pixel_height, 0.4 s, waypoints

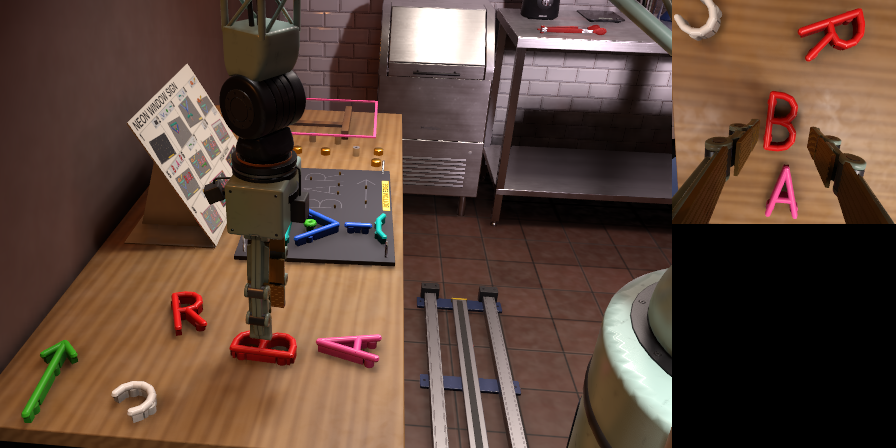R -94 611 833, -1 100 1, 17 -1 99, 72. Base. Camera 694, 1 48 88, 100 -2 0

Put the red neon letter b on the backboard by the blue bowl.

R269319064499499499500 B500500500
